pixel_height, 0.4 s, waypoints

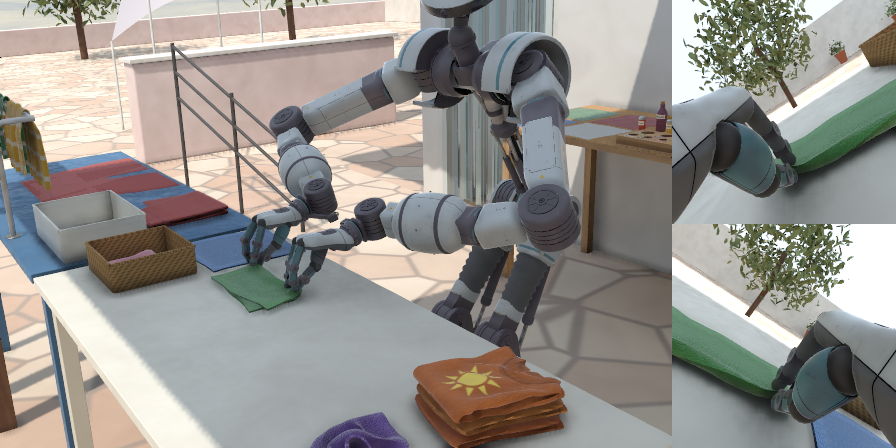R -248 710 1987, -47 84 -29, -71 -55 -44, 0, tips 21 45 154, 30 65 156, 5 63 154. L -136 712 1807, -47 84 -28, 72 55 43, 0, tips 23 -46 154, 30 -67 156, 3 -60 155. Base. Camera 747, -2 30 95, 100 5 0

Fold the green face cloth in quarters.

R255258036t505539482i499472487m502490494 L293281037500500500512t499510499i500484500m500478501 B500500500
